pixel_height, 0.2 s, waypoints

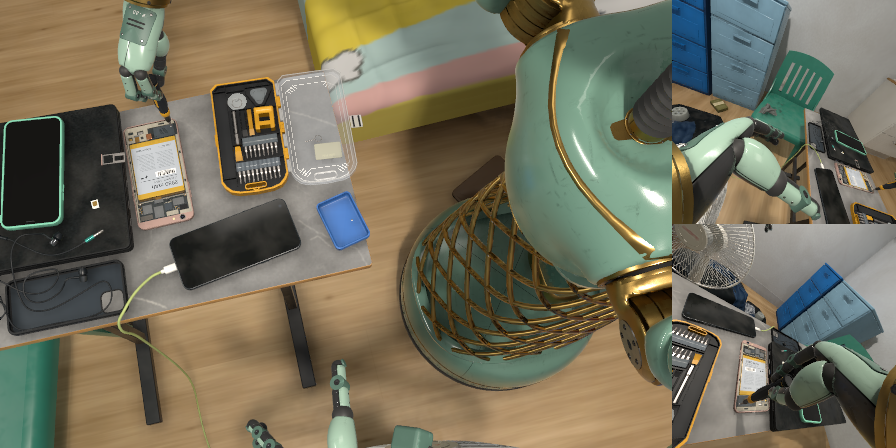R -225 739 411, -5 100 -7, -37 -8 -92, 5, tips 13 30 104, 20 47 105, 5 48 105. L -35 641 28, -38 45 81, 78 -32 54, 81, tips 13 10 103, 18 -89 104, 3 -89 105. Camera 853, 0 95 30, 100 0 0

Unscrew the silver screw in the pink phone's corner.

R152083117500506500495t500510497i499496498m500495498 L296400212500500500500
